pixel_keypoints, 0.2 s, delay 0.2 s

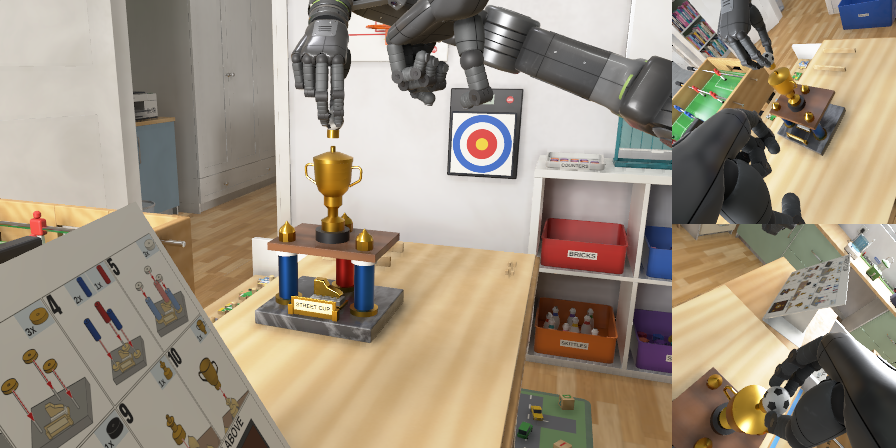R -5 -158 889, 0 97 25, -14 25 -96, 21, tips 14 26 124, 25 63 126, 6 63 125, -10 43 56, -22 42 51. L 117 -120 644, 12 94 32, 54 22 -82, 28, tips 16 -17 107, 16 -76 108, 6 -44 74, -10 -40 66, -21 -39 60. Base. Camera 1125, 0 -97 -25

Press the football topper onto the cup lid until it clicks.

R493221501497347493495350510t505530489i496483494m500489495r500500500l500500500 L602150500623331503595327497t500500500i500500500m500500500r500500500l500500500 B500500500
